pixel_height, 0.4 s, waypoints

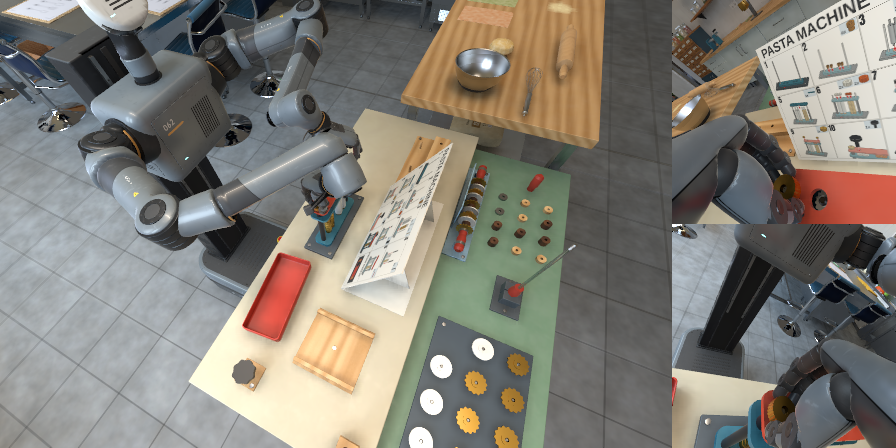R -82 645 469, -1 100 0, -58 0 82, 22, tips 16 27 123, 25 65 125, 6 66 125, -13 40 66. L -6 645 620, 0 100 0, -97 0 -23, 21, tips 17 -25 123, 25 -62 125, 6 -64 124, -13 -40 65. Base. Camera 857, -4 85 53, 100 5 0

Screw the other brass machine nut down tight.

R316203212499586500484t502513497i500495498m500494498r500500496 L343160213500583500484t500487497i499508498m500506498r500500496
